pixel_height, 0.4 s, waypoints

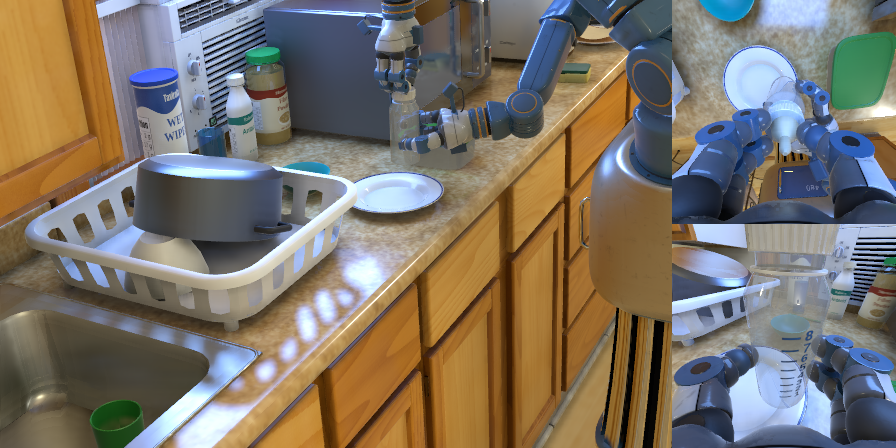R 86 662 1750, -99 14 5, 5 0 100, 47, tips 0 -36 116, 15 34 117, -16 34 117. L 77 547 1749, 0 100 0, 57 0 82, 22, tips 0 23 116, 16 -21 118, -16 -22 118. Camera 771, -4 43 90, 100 8 0

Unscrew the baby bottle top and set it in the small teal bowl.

R409135109500500500485t500524490i501480492m500480492 L401077225500472500484t500494497i500506497m500507497
